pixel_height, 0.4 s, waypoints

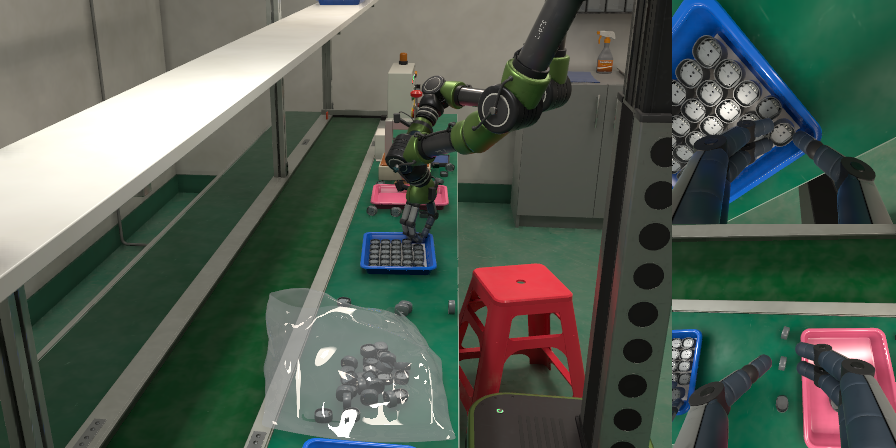R 164 597 2021, -52 85 1, 2 0 100, 26, tips 0 -22 145, 12 21 147, -12 21 147. L 206 713 1781, -3 100 -3, 77 4 64, 21, tips 0 18 145, 12 -19 146, -12 -19 146. Base. Camera 749, -1 36 93, 100 2 0

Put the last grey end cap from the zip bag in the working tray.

R396164152500500500501t500500500i500500500m500500500 L419234032500500500504t500502500i500498500m500498500 B500500500
